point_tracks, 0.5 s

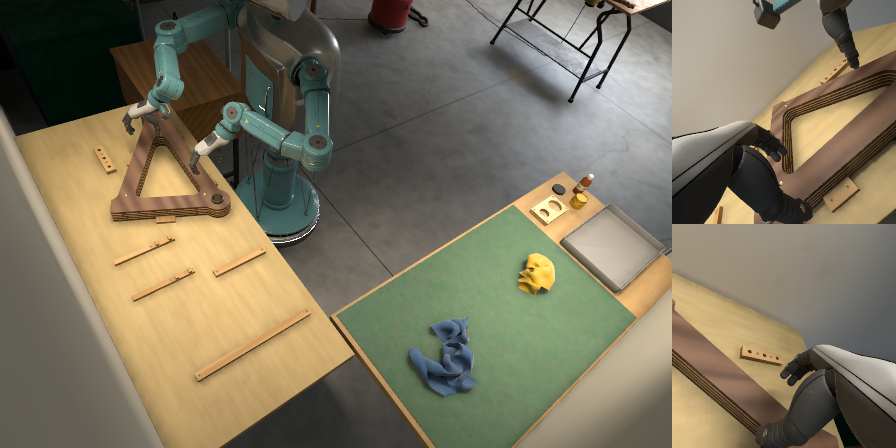R -662 -317 1564, -17 60 78, -99 -10 -14, 69, tips 15 5 124, 22 89 125, 4 88 125. L -431 -198 1523, -17 59 79, 79 -40 47, 69, tips 15 -5 124, 21 -89 125, 4 -89 125. Base. Camera 1275, 16 -59 -79
0: (137.2, 103.0, 1.471)
1: (156.5, 132.8, 1.570)
2: (129.6, 129.6, 1.558)
3: (0.015, 0.005, 0.124)
4: (0.022, 0.089, 0.125)
5: (0.004, 0.088, 0.125)
10: (204.7, 137.5, 1.429)
11: (218.7, 159.6, 1.544)
12: (194.4, 168.5, 1.502)
13: (0.015, -0.005, 0.124)
14: (0.021, -0.089, 0.125)
15: (0.004, -0.089, 0.125)
base: (0.000, 0.000, 0.000)

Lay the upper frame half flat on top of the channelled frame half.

0: (147.4, 89.4, 1.456)
1: (166.3, 120.2, 1.556)
2: (139.3, 116.9, 1.544)
10: (215.7, 123.7, 1.415)
11: (229.1, 146.9, 1.530)
12: (204.9, 155.7, 1.489)
13: (0.015, -0.004, 0.124)
15: (0.004, -0.089, 0.126)
